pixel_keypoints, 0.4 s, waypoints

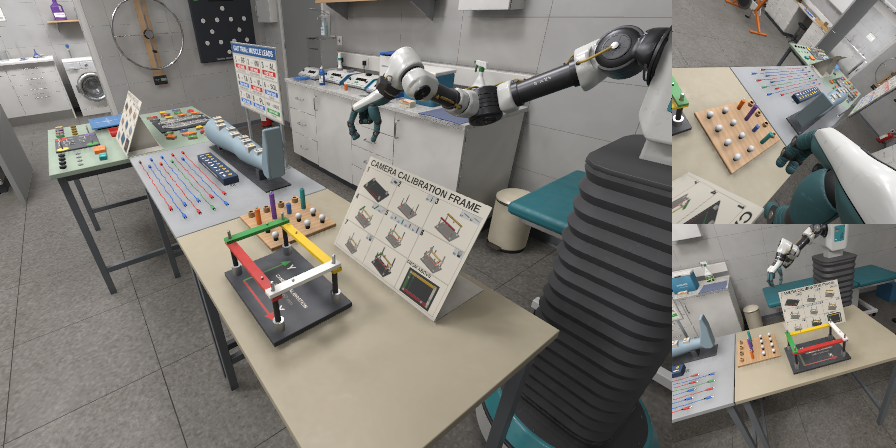R 84 -258 1072, 2 85 53, -86 -26 45, 41, tips 15 19 124, 24 75 125, 6 75 125, -10 40 66, -22 39 59. Base. Camera 1466, -4 -86 -52

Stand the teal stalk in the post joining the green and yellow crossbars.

R527307506537372503515366507t500500500i500500500m500500500r500500500l500500500 B518430500
